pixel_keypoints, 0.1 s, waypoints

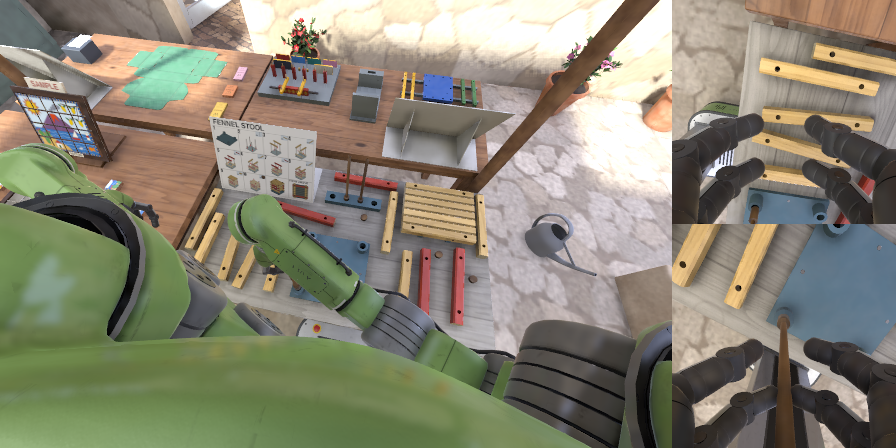R -138 103 649, 0 44 90, 95 -29 14, 28, tips 19 -22 146, 18 22 146, -18 10 143, -18 -10 143. L -504 20 639, 0 44 90, 3 -90 44, 28, tips 18 22 147, 18 -22 147, -18 -22 146, -18 22 146. Base. Camera 915, 0 -44 -90

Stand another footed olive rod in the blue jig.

R438532502438561501458552503t500499500i500500500m500485493r500515493 L270476501313495503304524498t500500500i500500500m500500501r500500501 B500499500
